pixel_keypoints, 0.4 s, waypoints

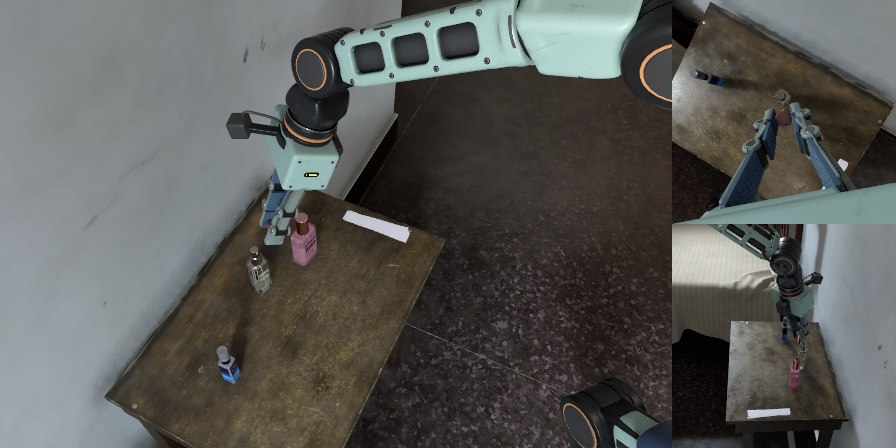R -89 1 860, -30 64 71, -29 -77 57, 20. Camera 1350, -2 -60 -80

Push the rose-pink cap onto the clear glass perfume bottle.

R451413496432509503429492490
